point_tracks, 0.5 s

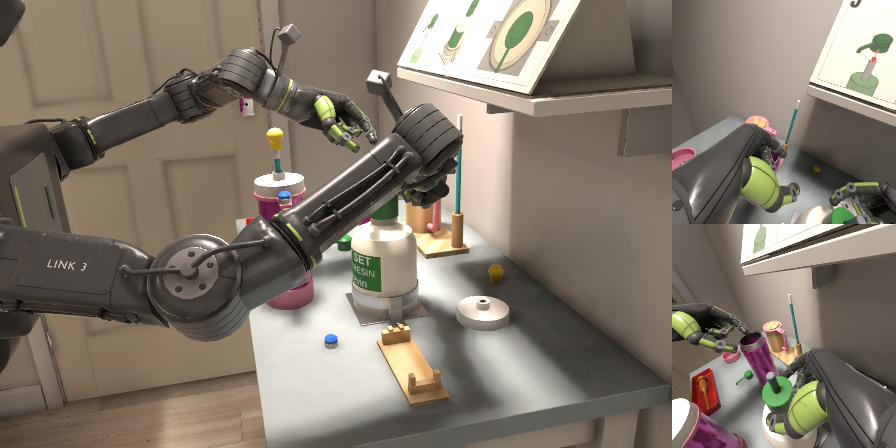R 75 -45 854, -48 47 74, 72 -27 64, 35, tips 15 12 124, 15 82 126, 6 44 74, -10 40 66, -22 39 59. L 44 -138 946, 65 74 -17, -57 32 -76, 24, tips 15 -20 124, 15 -75 125, 6 -43 74, -10 -40 66, -21 -39 60. Base. Camera 446, -5 -94 -34
0: (433.7, 148.0, 0.766)
1: (372.6, 197.5, 0.837)
2: (396.8, 188.7, 0.872)
3: (0.015, 0.012, 0.124)
4: (0.015, 0.082, 0.126)
5: (0.006, 0.044, 0.074)
6: (-0.010, 0.040, 0.066)
7: (-0.022, 0.039, 0.059)
10: (315.3, 89.8, 0.967)
11: (354.2, 143.2, 0.929)
12: (368.3, 137.6, 0.963)
13: (0.015, -0.020, 0.124)
14: (0.015, -0.075, 0.125)
15: (0.006, -0.043, 0.074)
16: (-0.010, -0.040, 0.066)
17: (-0.021, -0.039, 0.060)
base: (0.000, 0.000, 0.000)

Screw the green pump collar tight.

0: (429.0, 149.7, 0.759)
1: (376.7, 195.7, 0.845)
2: (392.9, 190.9, 0.863)
3: (0.016, 0.023, 0.124)
4: (0.016, 0.068, 0.125)
5: (0.006, 0.044, 0.073)
6: (-0.010, 0.041, 0.066)
7: (-0.021, 0.039, 0.060)
10: (315.4, 89.8, 0.967)
11: (354.2, 143.3, 0.930)
12: (368.4, 137.7, 0.963)
14: (0.015, -0.074, 0.125)
17: (-0.020, -0.039, 0.059)
